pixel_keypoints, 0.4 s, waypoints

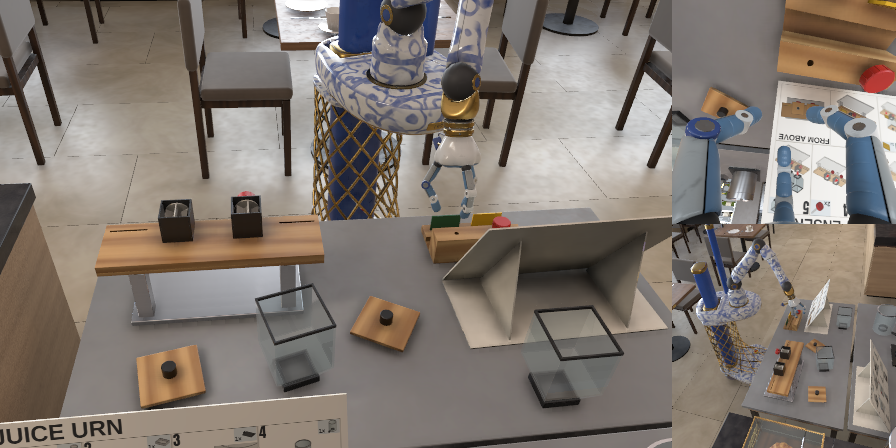R 246 -36 1222, 2 95 32, 97 5 -23, 58, tips 0 -37 146, 32 19 147, -32 19 147. Base. Camera 891, 3 -79 -62

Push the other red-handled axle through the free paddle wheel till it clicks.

R659395514634476516668467550t500500500i500500500m500500500
